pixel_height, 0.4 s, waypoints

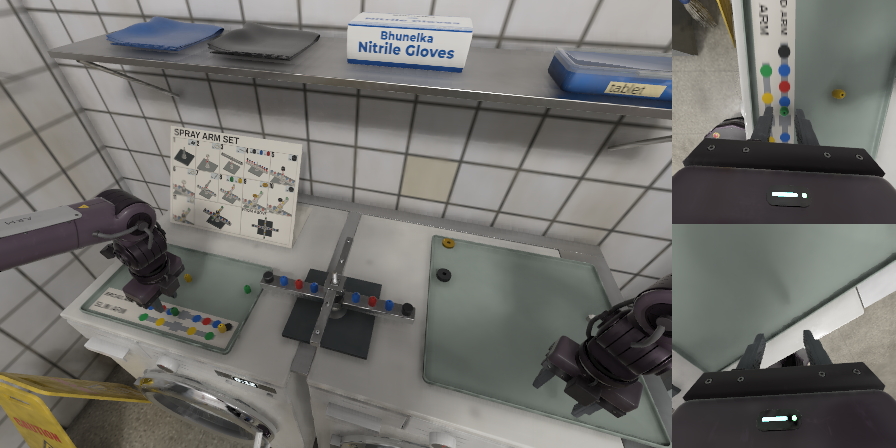R 400 599 188, 0 100 0, 70 0 -71, 55. L -397 614 393, -20 98 8, 36 0 93, 31. Base. Camera 677, 0 69 73, 100 0 0

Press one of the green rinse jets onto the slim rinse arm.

R558394078500500500500 L169304046500500500500
